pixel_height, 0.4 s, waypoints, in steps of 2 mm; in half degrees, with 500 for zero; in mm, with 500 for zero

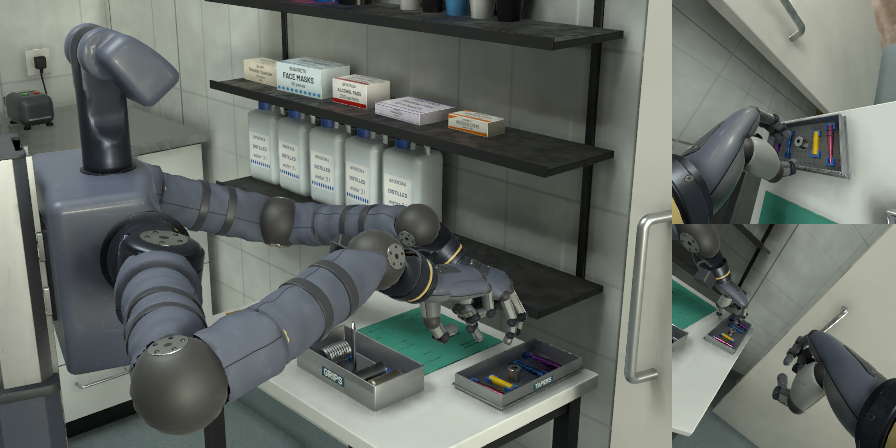R 161 567 1184, 27 94 21, 75 -34 56, 6, tips 18 32 106, 18 62 108, 7 43 74, -10 40 66, -21 39 59. L 249 704 1454, 17 98 5, -93 14 34, 35, tips 15 -21 124, 23 -70 126, 6 -71 125, -10 -40 66, -21 -39 60. Camera 1589, -1 33 94, 100 2 0

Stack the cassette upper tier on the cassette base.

R462329511500500500501t500500500i500500500m500500500r500500500l500500500 L510341435498490501497t500498500i500501500m500501500r500500501l500501500
